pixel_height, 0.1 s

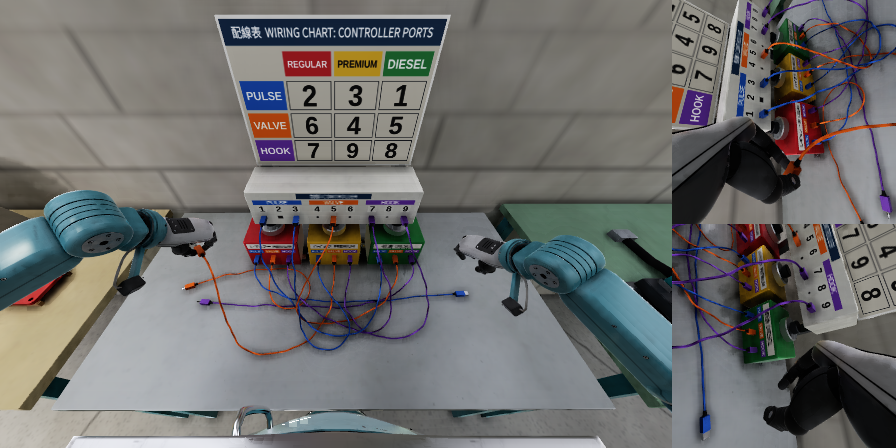R 336 468 319, 34 91 25, -58 -1 82, 16, tips 15 25 124, 15 69 125, 7 43 74. L -315 409 314, -37 90 23, -72 -12 -68, 2, tips 16 -36 123, 16 -61 125, 6 -45 62. Base. Head 0 46. Camera 663, 0 72 70, 100 0 0

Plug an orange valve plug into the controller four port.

R469269157500520499501t500500500i500500500m500500500 L219241270501515499498t501491498i501508498m500500500 B500500500
